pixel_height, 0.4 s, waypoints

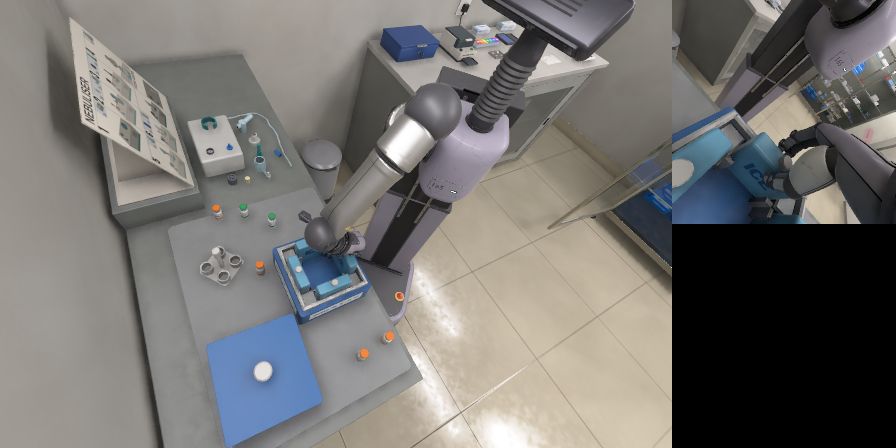R 128 690 364, 0 100 0, 89 0 46, 21, tips 13 22 104, 20 55 105, 5 55 105, -8 36 47. Base. Camera 806, 12 83 54, 99 -15 0

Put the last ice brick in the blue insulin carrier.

R345253110500500500486t501516495i499492498m500492497r500499501 B500500501
